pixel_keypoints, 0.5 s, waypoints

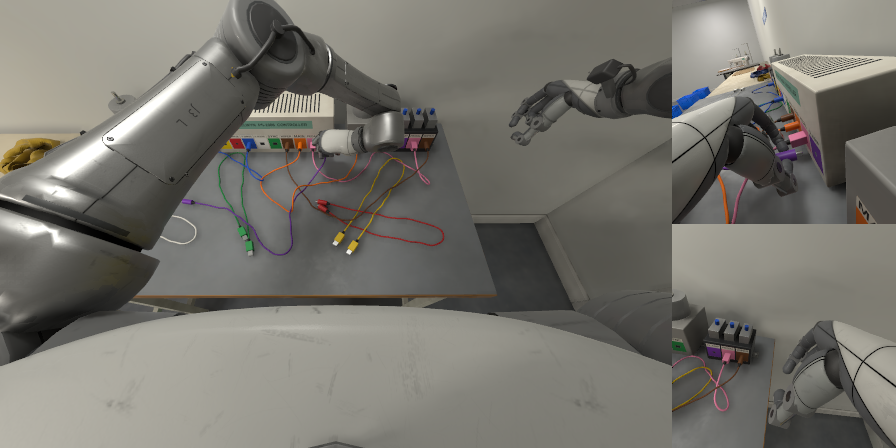R 389 -204 493, -33 36 87, 26 -85 45, 13, tips 16 30 122, 18 71 123, 7 47 80, -11 44 71. L -32 -232 711, -26 5 97, 96 8 25, 2, tips 18 -38 122, 20 -63 123, 7 -48 68, -11 -47 61. Base. Head 0 62. Camera 1390, 0 -47 -88

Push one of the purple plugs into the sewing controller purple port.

R744286499675367502674355496t500500500i499500500m500500500r500500499 L497368525489392520486391523t501494498i500506497m500500500r500500499 B500500500
